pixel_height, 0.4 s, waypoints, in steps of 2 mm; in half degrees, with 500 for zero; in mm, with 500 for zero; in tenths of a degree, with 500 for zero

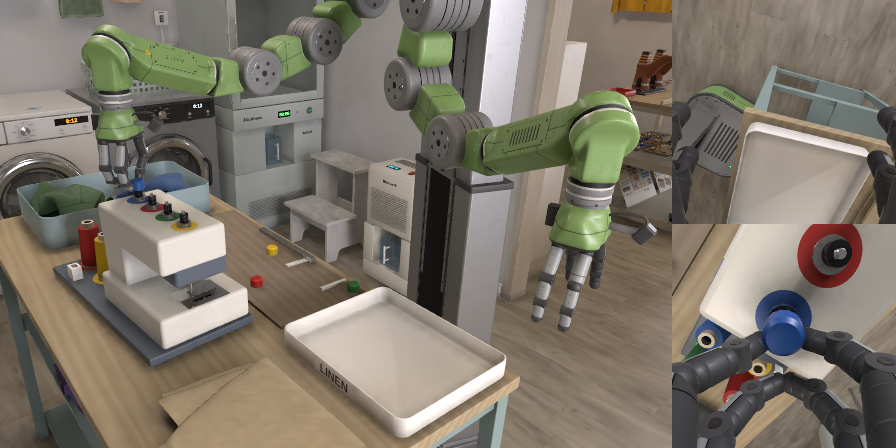R -416 380 1095, -1 100 0, -18 0 -98, 18, tips 17 -17 145, 18 17 146, -18 4 146, -18 -5 146. L 348 424 737, 0 100 0, -61 0 -79, 126, tips 18 74 147, 18 -74 147, -18 -74 147, -18 74 147. Base. Camera 1422, 1 39 92, 100 -1 0

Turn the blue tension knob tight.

R126180521500500499486t501530483i499456470m500457464r500542465 L568295499500501501500 B500501500
